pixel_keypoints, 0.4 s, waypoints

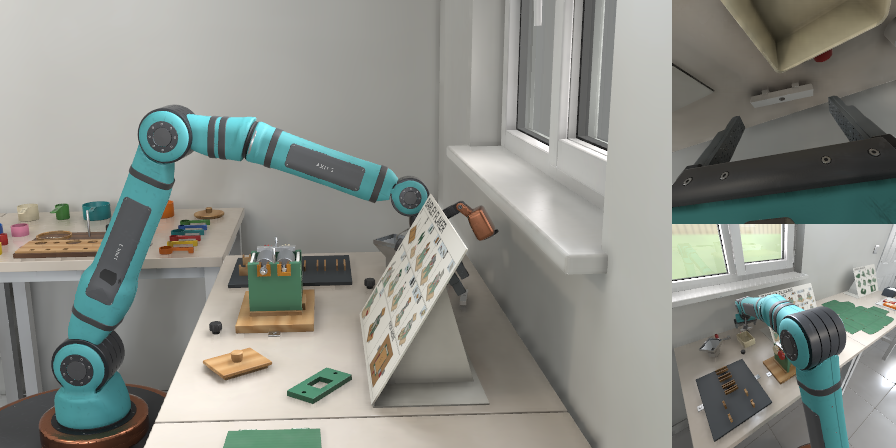R 279 127 1741, 52 85 9, 22 -23 95, 108. Camera 586, -2 -97 -24

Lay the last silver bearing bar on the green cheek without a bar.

R596531503621614504625586503
